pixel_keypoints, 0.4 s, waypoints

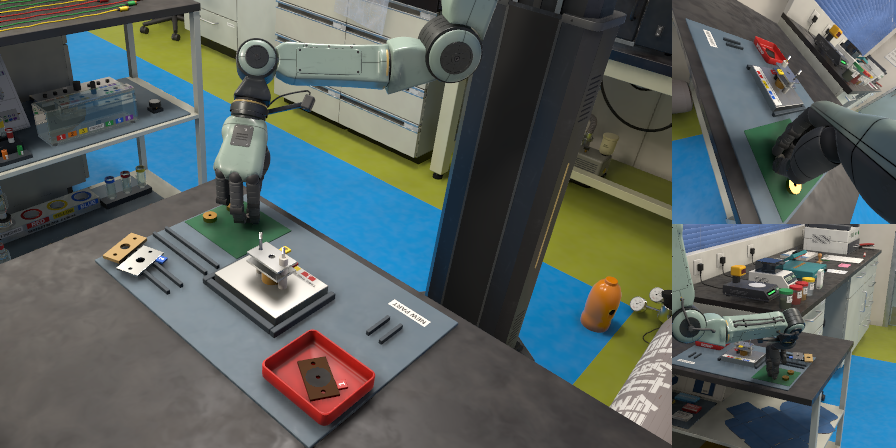R -154 -21 1114, -8 83 56, -14 54 -83, 3, tips 20 43 149, 31 64 150, 8 66 150, -13 48 79. Base. Camera 641, 8 -83 -56

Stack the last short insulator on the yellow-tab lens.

R413388498415474496412482500t501508497i499495498m500496498r500500494 B500500500
